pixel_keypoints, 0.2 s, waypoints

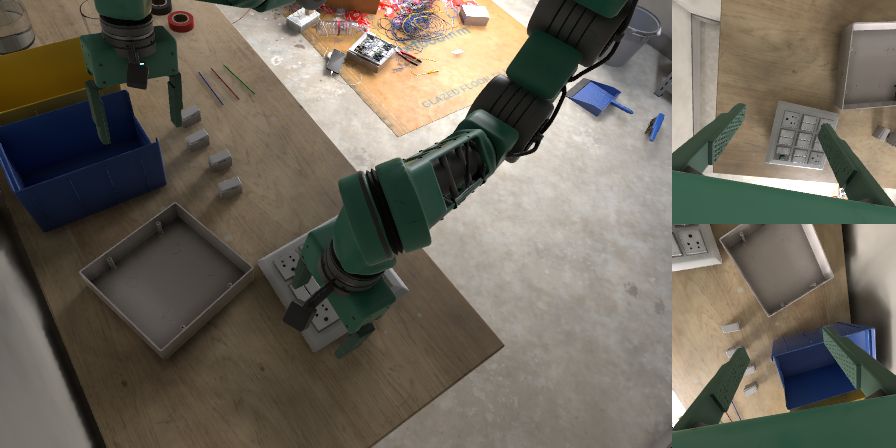R -295 -150 738, -17 69 70, -79 33 -51, 99. L -18 117 632, -25 53 81, -53 -78 34, 97. Camera 783, 13 -55 -82

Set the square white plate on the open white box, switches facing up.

R331261519358360502308376529 L528570537483597517514669539
